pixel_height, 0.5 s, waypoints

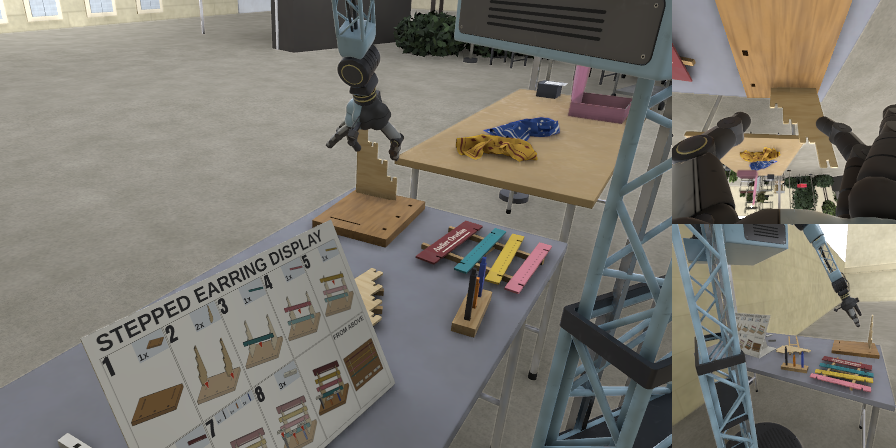R 113 454 1402, 20 88 42, -86 -4 50, 90, tips 0 -58 176, 30 124 157, 0 55 178, -30 124 157. Base. Camera 662, 1 44 90, 100 -1 0

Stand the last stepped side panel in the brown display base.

R374148208500500500501t500499500i500499500m500500500r500499500 B383500503
